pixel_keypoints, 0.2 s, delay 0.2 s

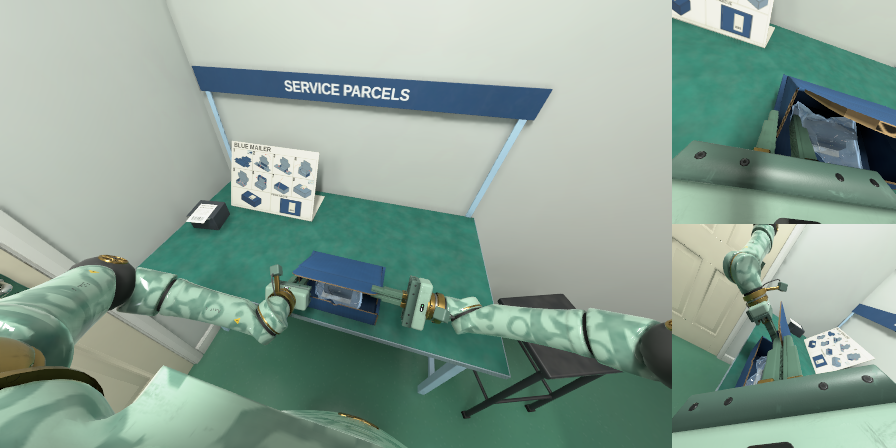R 98 167 554, -96 -20 21, 18 -98 -11, 2. L -105 165 685, 22 -22 95, 97 13 -19, 18. Base. Head 16 45. Camera 713, 0 -71 -70

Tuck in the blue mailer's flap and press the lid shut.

R589619501538603500539595502 L433613437460584446451579445 B500500500 E500500
